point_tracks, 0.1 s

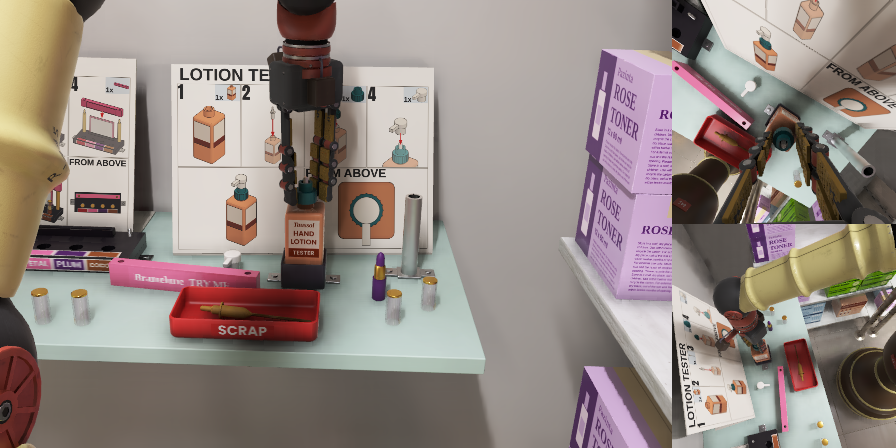R -43 -53 1013, -2 92 39, 82 -21 54, 38. Camera 487, 2 -92 -38
0: (305.2, 103.5, 0.967)
1: (287.6, 189.9, 0.998)
2: (321.6, 182.5, 1.029)

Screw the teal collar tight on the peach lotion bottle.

0: (304.7, 104.1, 0.967)
1: (294.7, 192.9, 0.990)
2: (314.1, 180.9, 1.038)
